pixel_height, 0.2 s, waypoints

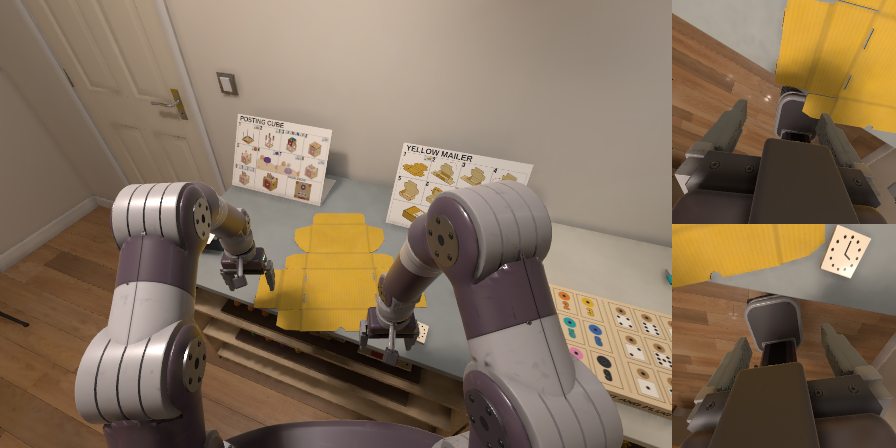R 115 681 306, 0 100 0, 100 0 1, 94. L -222 663 456, 0 100 0, 100 0 1, 94. Base. Camera 790, 0 69 72, 100 0 0

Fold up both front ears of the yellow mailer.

R384344098 L252286116 B500500501
